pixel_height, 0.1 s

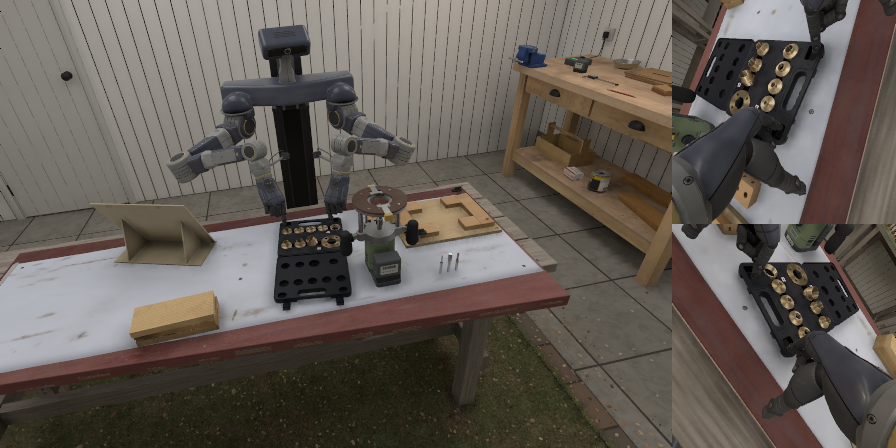R -254 739 1206, -11 98 16, 55 20 -81, 65, tips 15 -8 124, 15 102 125, 7 43 74, -10 40 66, -22 39 60. L -37 735 1207, 15 95 27, 46 -31 83, 64, tips 15 8 124, 14 -98 126, 6 -44 74, -10 -41 66, -21 -40 59. Base. Camera 774, -3 55 84, 100 6 0

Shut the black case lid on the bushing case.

R267212036500496500499t500500500i500501500m500500500r500500500l500500500 L327207040500497500502t501500500i501492497m500500499r500500500l500500500 B500500500
